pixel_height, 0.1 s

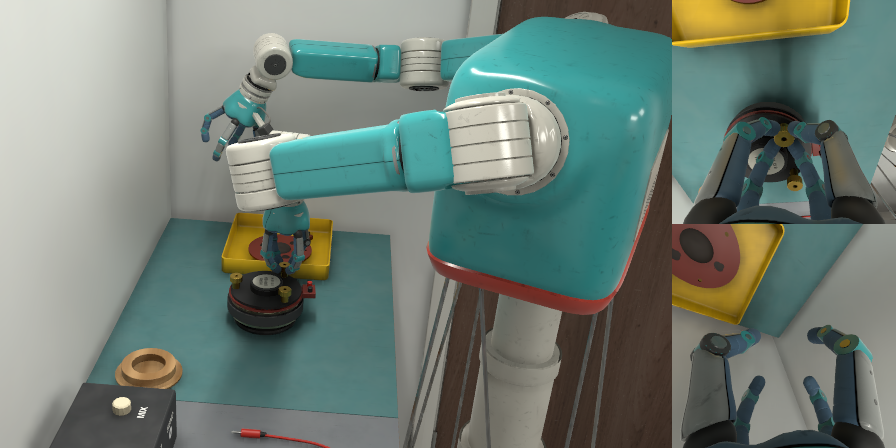R -178 589 1520, -41 91 8, -88 -42 23, 70, tips 0 -41 123, 42 0 123, 0 42 123, -41 0 123. L -44 711 1286, 1 100 0, 79 -1 62, 17, tips 0 15 122, 15 0 123, 0 -15 123, -15 0 123. Base. Camera 801, 3 44 90, 100 -7 0

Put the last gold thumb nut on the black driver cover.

R225147213500500500499t500500500i500500500m500500500r500500500 L284263089501556500486t500492496i489501494m500511495r512501494 B500500500
